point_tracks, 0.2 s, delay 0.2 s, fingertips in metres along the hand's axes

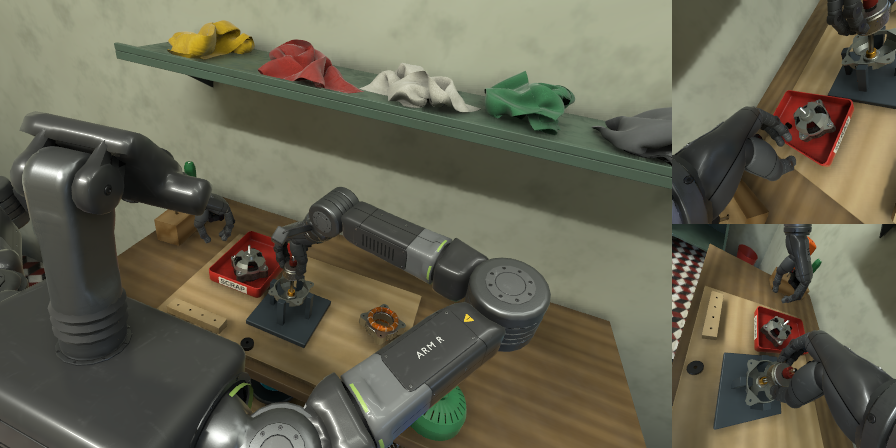R -97 94 832, -9 83 55, -63 -48 61, 34, tips 14 20 125, 23 69 125, 6 71 126, -10 43 56, -22 42 50. L -298 30 948, -11 82 56, -83 24 -51, 22, tips 15 -28 124, 24 -65 125, 6 -65 125, -10 -40 66, -22 -39 60. Base. Camera 711, 11 -82 -56
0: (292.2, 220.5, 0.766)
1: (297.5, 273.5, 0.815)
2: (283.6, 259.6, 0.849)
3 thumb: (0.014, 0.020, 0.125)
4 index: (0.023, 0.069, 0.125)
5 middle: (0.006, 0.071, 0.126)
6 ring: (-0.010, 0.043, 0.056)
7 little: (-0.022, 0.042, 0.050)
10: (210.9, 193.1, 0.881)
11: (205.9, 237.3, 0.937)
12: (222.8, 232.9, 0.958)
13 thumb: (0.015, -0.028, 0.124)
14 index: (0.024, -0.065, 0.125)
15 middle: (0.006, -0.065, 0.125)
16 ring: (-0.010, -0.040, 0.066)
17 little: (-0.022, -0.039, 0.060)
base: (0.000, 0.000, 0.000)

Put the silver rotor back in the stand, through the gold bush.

0: (292.1, 224.5, 0.771)
1: (295.4, 274.9, 0.825)
2: (285.3, 264.8, 0.850)
3 thumb: (0.017, 0.044, 0.119)
4 index: (0.022, 0.057, 0.122)
5 middle: (0.007, 0.059, 0.122)
6 ring: (-0.011, 0.042, 0.056)
10: (210.8, 193.0, 0.881)
11: (205.8, 237.3, 0.937)
12: (222.9, 232.9, 0.958)
13 thumb: (0.015, -0.027, 0.124)
15 middle: (0.006, -0.066, 0.125)
17 little: (-0.021, -0.039, 0.059)
